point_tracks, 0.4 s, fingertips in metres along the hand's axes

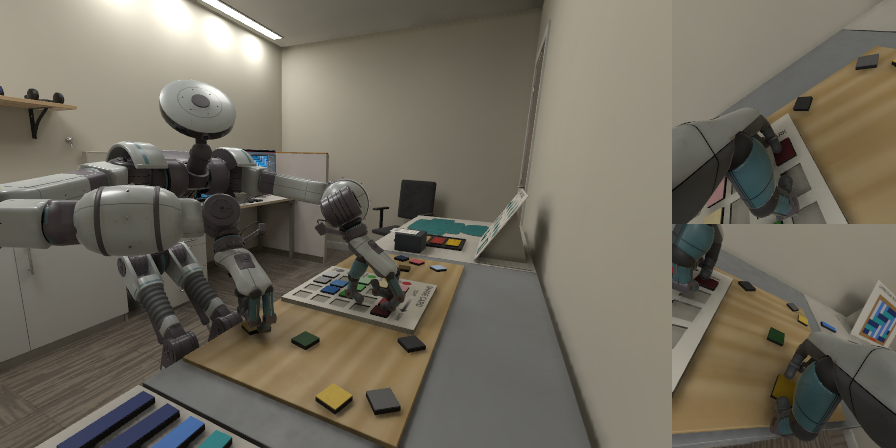R -174 220 694, -3 98 19, 62 17 -76, 19, tips 24 30 134, 26 84 136, 9 54 86. L 87 197 780, -9 97 22, -89 -18 42, 25, tips 24 -26 133, 25 -88 133, 9 -54 90. Base. Camera 368, 3 -98 -19
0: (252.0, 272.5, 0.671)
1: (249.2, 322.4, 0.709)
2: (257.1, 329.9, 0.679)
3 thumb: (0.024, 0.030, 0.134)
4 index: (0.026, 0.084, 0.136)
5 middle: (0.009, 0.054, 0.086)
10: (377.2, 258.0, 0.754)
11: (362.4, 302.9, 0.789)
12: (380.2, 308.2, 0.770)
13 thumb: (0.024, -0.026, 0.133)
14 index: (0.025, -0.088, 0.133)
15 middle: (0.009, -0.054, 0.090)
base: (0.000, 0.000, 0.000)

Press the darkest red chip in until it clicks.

0: (252.1, 273.1, 0.671)
1: (250.7, 324.4, 0.703)
2: (255.5, 329.1, 0.685)
3 thumb: (0.025, 0.035, 0.132)
4 index: (0.027, 0.079, 0.134)
5 middle: (0.009, 0.054, 0.079)
10: (377.2, 258.3, 0.753)
11: (361.7, 302.8, 0.790)
12: (379.9, 308.5, 0.771)
14 index: (0.024, -0.092, 0.137)
15 middle: (0.009, -0.055, 0.093)
